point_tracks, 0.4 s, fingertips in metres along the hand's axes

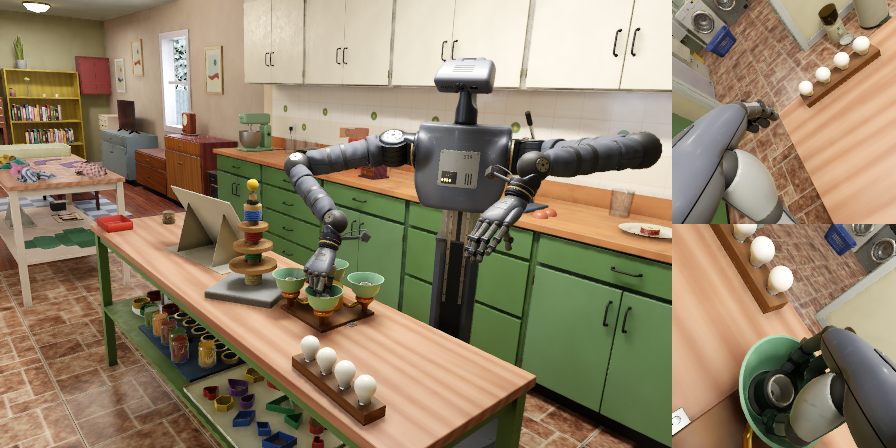R -35 208 1417, -4 97 26, -39 22 -89, 27, tips 15 18 123, 16 75 124, 7 45 63, -10 43 56, -22 42 51. L 353 67 1146, -3 97 25, 82 -12 56, 96, tips 15 22 117, 21 -116 118, 4 -117 119, -12 -117 116, -28 -112 97. Base. Camera 663, 3 -97 -26
0: (323.9, 256.1, 1.387)
1: (326.1, 293.2, 1.439)
2: (319.2, 299.1, 1.396)
3 thumb: (0.015, 0.018, 0.123)
4 index: (0.016, 0.075, 0.124)
5 middle: (0.007, 0.045, 0.063)
6 ring: (-0.010, 0.043, 0.056)
7 little: (-0.022, 0.042, 0.051)
10: (494.6, 201.0, 1.116)
11: (504.4, 248.3, 1.179)
12: (471.9, 256.0, 1.113)
13 thumb: (0.015, 0.022, 0.117)
14 index: (0.021, -0.116, 0.118)
15 middle: (0.004, -0.117, 0.119)
16 ring: (-0.012, -0.117, 0.116)
17 little: (-0.028, -0.112, 0.097)
base: (0.000, 0.000, 0.000)

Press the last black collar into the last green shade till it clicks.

0: (324.0, 255.3, 1.385)
1: (326.4, 292.1, 1.440)
2: (318.9, 298.6, 1.393)
3 thumb: (0.015, 0.017, 0.123)
4 index: (0.015, 0.083, 0.124)
10: (494.6, 201.2, 1.115)
11: (504.3, 248.5, 1.179)
12: (471.8, 256.2, 1.113)
13 thumb: (0.016, 0.022, 0.117)
17 little: (-0.028, -0.113, 0.095)
